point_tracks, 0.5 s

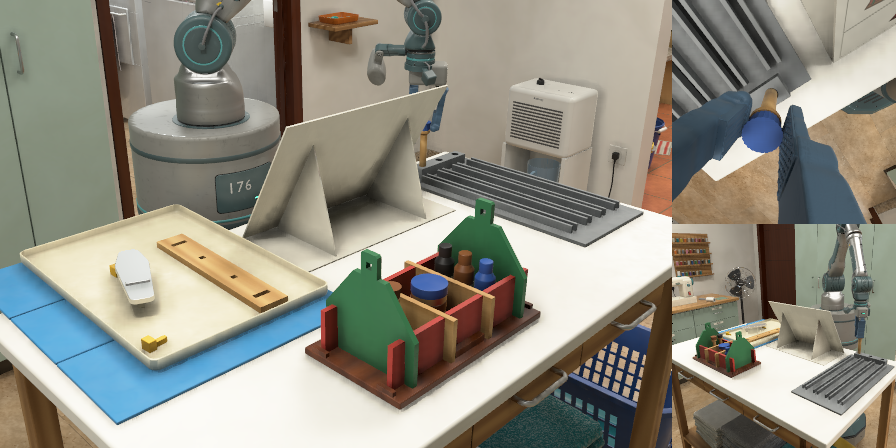R 186 -222 1770, 0 91 41, -99 -5 11, 28. Base. Camera 1513, -1 -91 -41
0: (418.9, 73.8, 1.721)
1: (427.2, 126.3, 1.768)
2: (406.1, 125.6, 1.773)
base: (0.000, 0.000, 0.000)

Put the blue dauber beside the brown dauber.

0: (420.3, 21.8, 1.670)
1: (422.4, 77.1, 1.718)
2: (413.3, 76.8, 1.720)
